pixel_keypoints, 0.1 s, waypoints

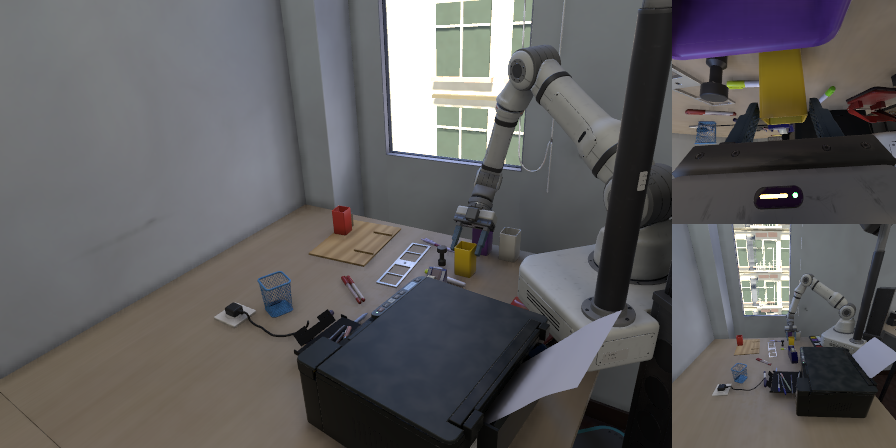R 374 72 1424, -36 91 -21, 80 18 -57, 63. Base. Camera 785, -9 -90 -43

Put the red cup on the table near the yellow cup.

R640472495 B500500500
